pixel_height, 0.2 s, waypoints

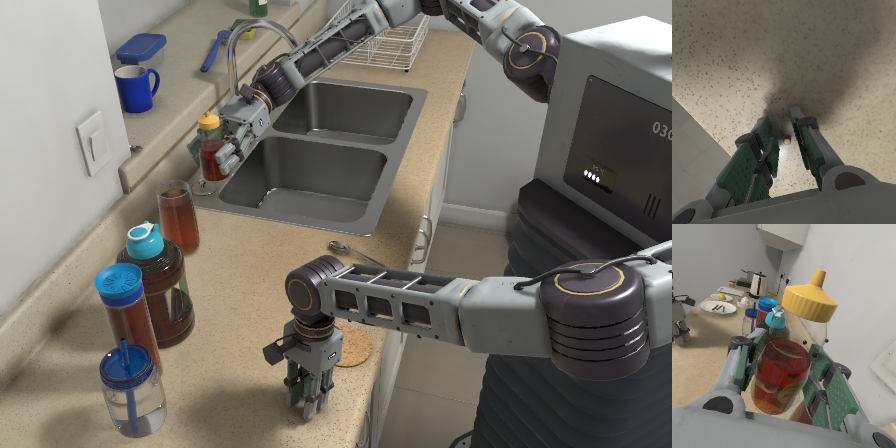R -243 632 1074, -49 26 -83, -86 1 51, 56. L -48 868 686, -9 99 -11, -76 0 65, 26. Camera 893, 0 60 80, 100 0 0

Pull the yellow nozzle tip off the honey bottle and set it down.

R210154262500500500498 L306391036
